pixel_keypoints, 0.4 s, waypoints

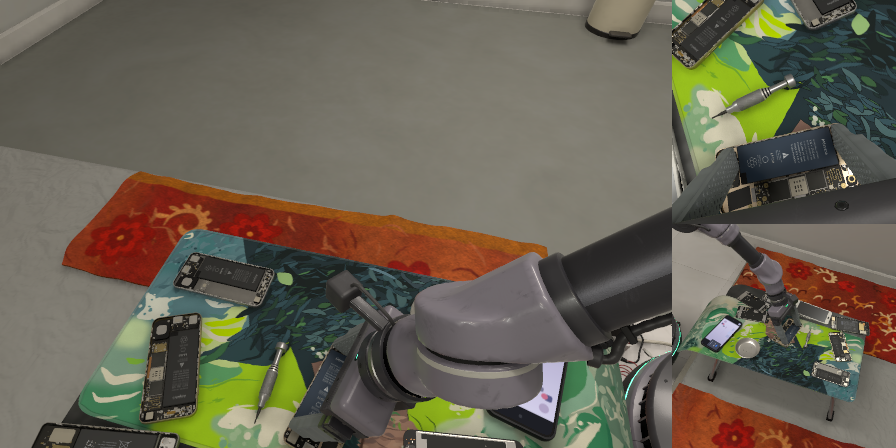R -13 190 496, -42 43 80, 45 -67 59, 96. Camera 941, 0 -66 -75

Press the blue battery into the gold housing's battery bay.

R538714501461816492511669509
